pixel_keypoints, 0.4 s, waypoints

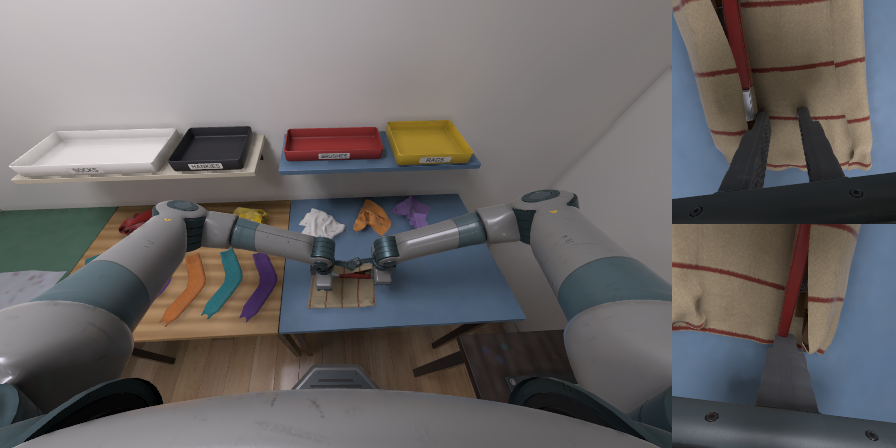R 144 195 849, 0 47 88, -1 -88 47, 0. L -30 220 832, 3 55 83, 0 84 -55, 30. Base. Head 0 52. Camera 807, 0 -62 -79

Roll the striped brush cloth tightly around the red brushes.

R539561500535581497535569503 L489570499491597500491577500 B500500500 E500500
